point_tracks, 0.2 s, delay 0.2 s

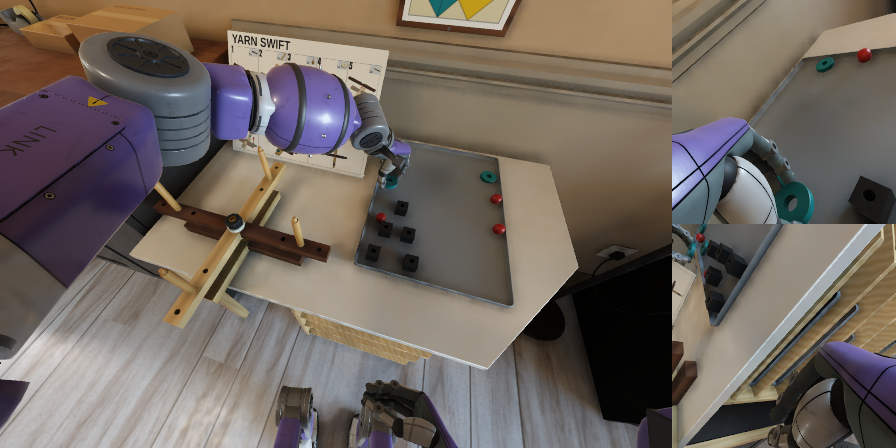R 59 285 389, -93 -21 32, 35 -18 92, 4, tips 15 37 125, 21 56 125, 4 56 125, -12 57 122. L 137 -116 603, 0 56 83, -73 57 -38, 34, tips 15 -20 124, 24 -69 126, 7 -69 125, -10 -41 62. Base. Head 7 56. Camera 493, 0 -56 -83
0: (449.8, 431.6, 0.351)
1: (369.3, 402.8, 0.378)
2: (372.5, 390.1, 0.400)
3: (0.015, 0.037, 0.125)
4: (0.021, 0.056, 0.125)
5: (0.004, 0.056, 0.125)
6: (-0.012, 0.057, 0.122)
10: (399.2, 137.0, 0.503)
11: (381.8, 182.8, 0.592)
12: (395.4, 172.1, 0.613)
13: (0.015, -0.020, 0.124)
14: (0.024, -0.069, 0.126)
15: (0.007, -0.069, 0.125)
16: (-0.010, -0.041, 0.062)
base: (0.000, 0.000, 0.000)
head: (0.118, 0.980)

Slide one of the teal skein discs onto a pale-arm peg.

0: (449.7, 431.6, 0.351)
1: (369.3, 402.6, 0.378)
2: (372.4, 390.3, 0.400)
3: (0.016, 0.038, 0.124)
5: (0.004, 0.057, 0.125)
10: (400.0, 128.7, 0.484)
11: (383.8, 175.8, 0.576)
12: (394.1, 168.2, 0.591)
13: (0.016, -0.026, 0.124)
14: (0.023, -0.067, 0.125)
15: (0.007, -0.067, 0.124)
head: (0.119, 0.980)
